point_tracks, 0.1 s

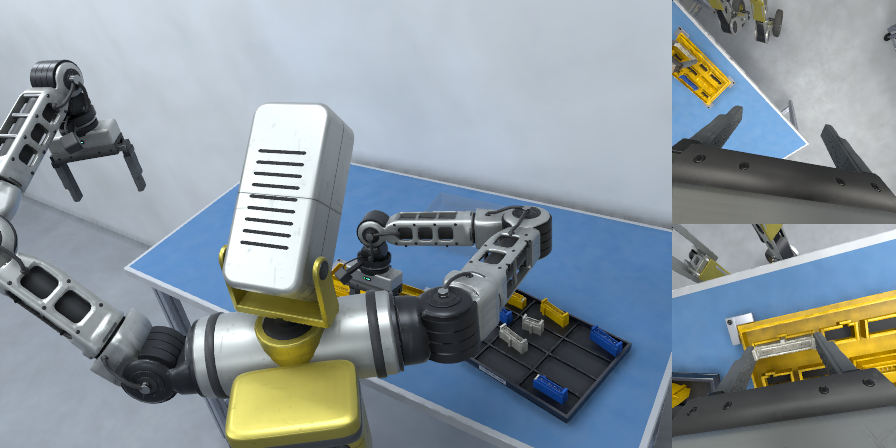R 79 201 1252, 1 92 39, -80 -23 55, 79. L -412 -64 1062, 17 80 57, -99 15 8, 110. Base. Camera 927, -17 -80 -57
0: (373.0, 267.3, 1.205)
1: (392.3, 324.9, 1.224)
2: (353.3, 310.2, 1.279)
10: (79.3, 128.1, 0.993)
11: (72.9, 193.1, 1.067)
12: (141.6, 181.8, 1.057)
base: (0.000, 0.000, 0.000)

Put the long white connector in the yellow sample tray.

0: (373.2, 268.0, 1.206)
1: (395.4, 326.7, 1.221)
2: (350.6, 309.8, 1.285)
10: (79.4, 128.0, 0.994)
11: (73.0, 193.1, 1.068)
12: (141.7, 181.7, 1.057)
